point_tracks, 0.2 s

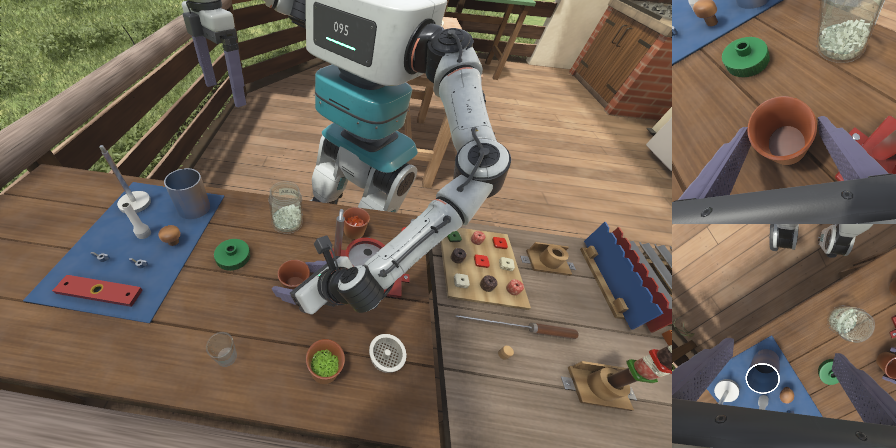R -267 -320 731, -4 68 73, 68 56 -48, 128. L -100 131 729, -55 9 83, 70 -50 51, 87. Base. Camera 670, 6 -67 -74
0: (210.7, 31.8, 0.643)
1: (208.5, 78.8, 0.767)
2: (239.9, 100.2, 0.696)
10: (318.4, 281.7, 0.629)
11: (309.7, 265.1, 0.756)
12: (275.2, 291.9, 0.701)
base: (0.000, 0.000, 0.000)

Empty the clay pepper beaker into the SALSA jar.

0: (224.5, 45.3, 0.659)
1: (229.1, 93.4, 0.776)
2: (245.3, 109.0, 0.709)
10: (324.7, 279.6, 0.601)
11: (314.6, 262.8, 0.729)
12: (279.1, 290.5, 0.674)
